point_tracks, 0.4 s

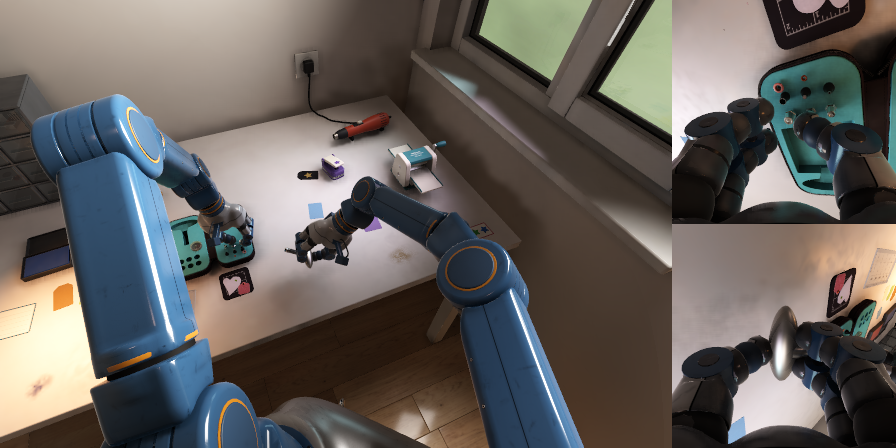R -61 68 834, -64 57 53, -75 -30 -59, 15, tips 0 -20 115, 16 18 117, -15 17 117. L -246 31 866, 23 59 78, -97 23 11, 13, tips 0 19 116, 15 -17 117, -15 -17 117. Camera 753, 0 -64 -77
0: (341.9, 223.2, 0.771)
1: (315.3, 253.4, 0.844)
2: (303.5, 249.8, 0.823)
3: (0.000, -0.020, 0.115)
4: (0.016, 0.018, 0.117)
5: (-0.015, 0.017, 0.117)
10: (211.7, 205.3, 0.773)
11: (229.8, 237.0, 0.868)
12: (242.3, 234.0, 0.864)
13: (0.000, 0.019, 0.116)
14: (0.015, -0.017, 0.117)
15: (-0.015, -0.017, 0.117)

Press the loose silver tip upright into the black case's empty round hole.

0: (334.8, 222.5, 0.764)
1: (312.4, 252.5, 0.843)
2: (305.4, 253.0, 0.830)
3: (0.000, -0.007, 0.107)
4: (0.015, 0.005, 0.109)
5: (-0.014, 0.005, 0.110)
10: (200.8, 190.0, 0.726)
11: (219.2, 225.8, 0.822)
12: (236.5, 221.6, 0.817)
13: (0.000, 0.026, 0.116)
14: (0.015, -0.024, 0.117)
15: (-0.015, -0.024, 0.117)
